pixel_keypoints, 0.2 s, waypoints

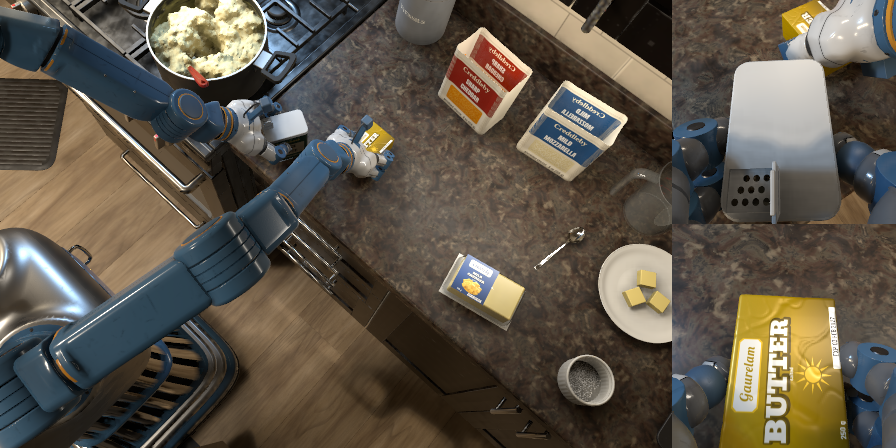R 62 -156 1167, 45 -25 86, 73 65 -19, 56, tips 0 -39 116, 15 39 117, -15 40 117. L -116 -177 1086, 65 0 76, 33 90 -29, 47, tips 0 34 115, 15 -35 117, -15 -35 117. Camera 1078, 5 -33 -94

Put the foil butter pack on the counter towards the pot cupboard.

R505399488519372488541399490t500518494i500486497m500484497 L390350500444380502435346498t500484494i500514495m500515495
